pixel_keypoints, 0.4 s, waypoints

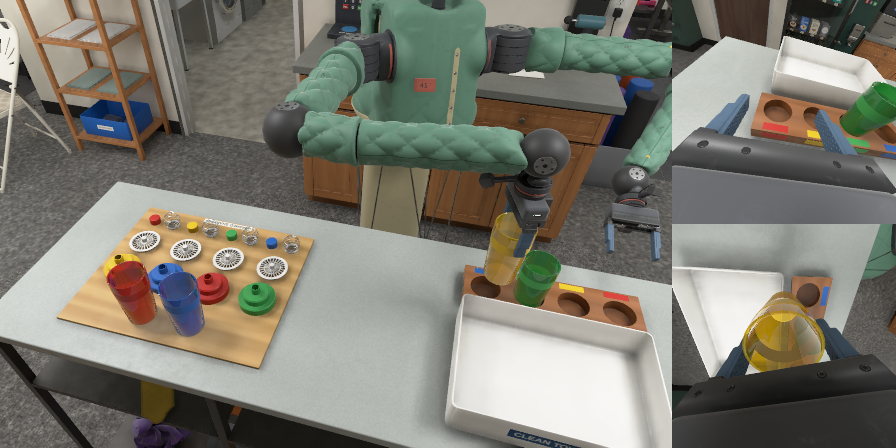R 374 25 1004, -1 74 68, -1 -68 74, 85. L 731 69 1172, -24 86 -44, -97 -18 18, 92. Base. Camera 987, 1 -74 -67

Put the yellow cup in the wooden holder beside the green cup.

R764434501751526504733478499 L792478500 B500500500
